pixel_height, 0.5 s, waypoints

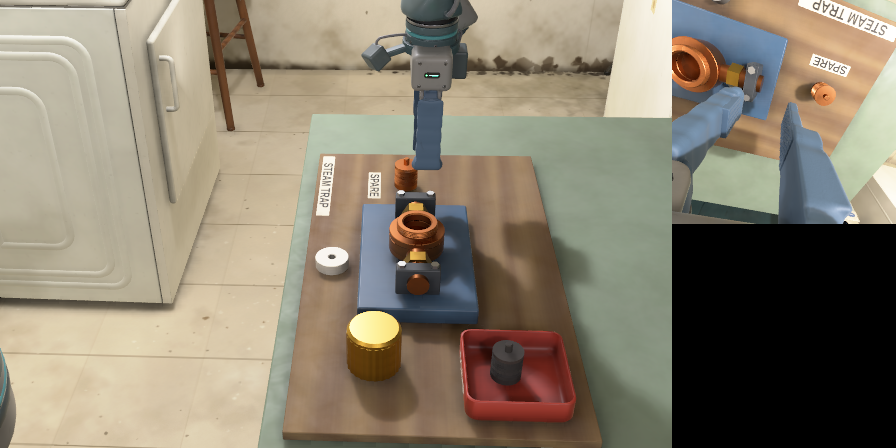R 108 574 1012, -1 100 -1, 5 1 100, 46. Base. Camera 691, -1 57 82, 100 2 0

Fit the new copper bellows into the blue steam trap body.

R407130091501500500500 B500500500
